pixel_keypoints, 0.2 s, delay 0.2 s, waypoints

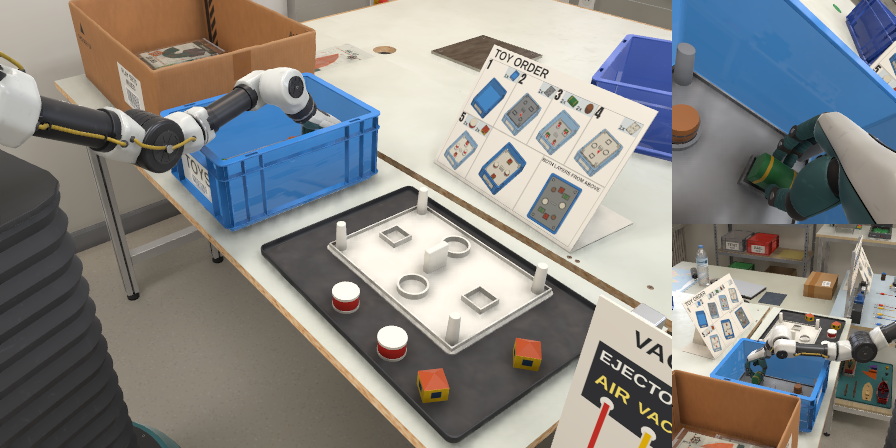R -34 -156 1410, -3 82 58, 83 -30 47, 25, tips 15 26 125, 24 65 126, 7 66 125, -10 43 56, -22 42 50. Base. Camera 746, -1 -81 -58

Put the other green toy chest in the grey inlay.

R486332504479406506490400502t501513497i499493498m500495498r500500500l500500500 B500500500
